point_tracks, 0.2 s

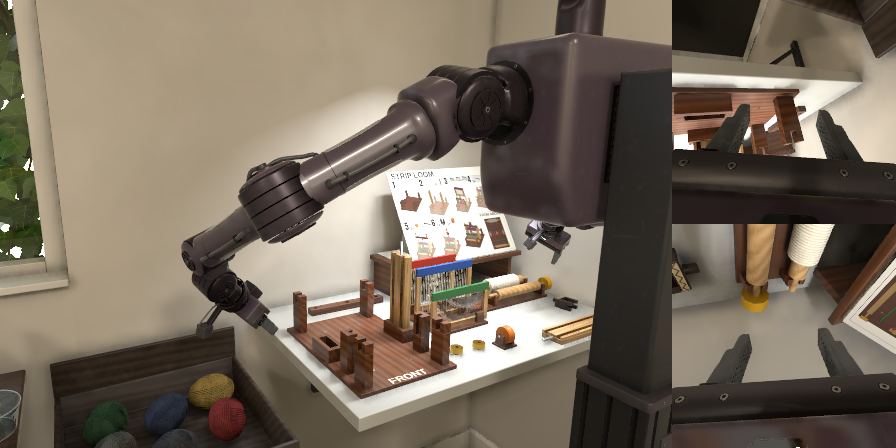R 621 86 1470, 18 58 79, -68 -51 52, 70. L -169 214 1091, 29 52 80, -75 -40 53, 70. Base. Camera 537, 0 -98 -21
0: (548.1, 229.0, 1.374)
1: (555.2, 259.9, 1.446)
2: (528.2, 243.8, 1.493)
10: (234.9, 297.4, 0.995)
11: (246.2, 309.1, 1.115)
12: (273.0, 329.3, 1.067)
base: (0.000, 0.000, 0.000)

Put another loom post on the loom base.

0: (548.0, 231.2, 1.376)
1: (555.1, 262.0, 1.448)
2: (528.2, 245.8, 1.495)
10: (235.3, 300.6, 0.997)
11: (246.5, 311.9, 1.117)
12: (273.3, 332.2, 1.069)
